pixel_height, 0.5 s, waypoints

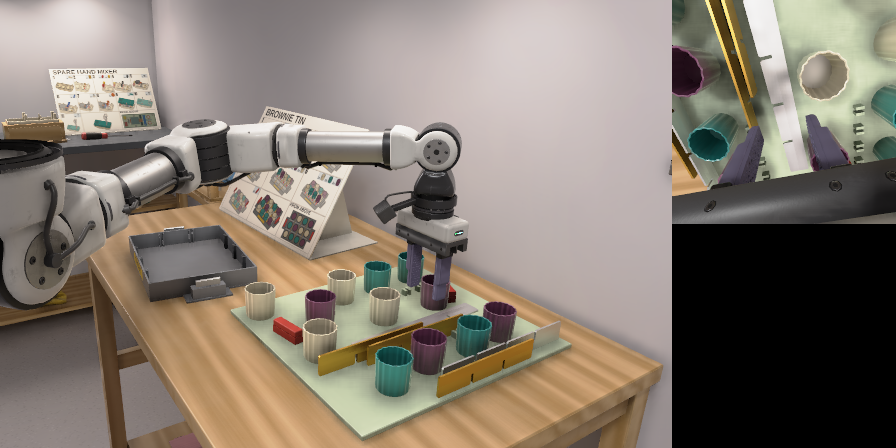R 155 386 838, 0 100 1, -58 -1 81, 48. Base. Camera 467, 1 32 95, 100 -3 0

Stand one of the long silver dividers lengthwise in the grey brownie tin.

R422321016
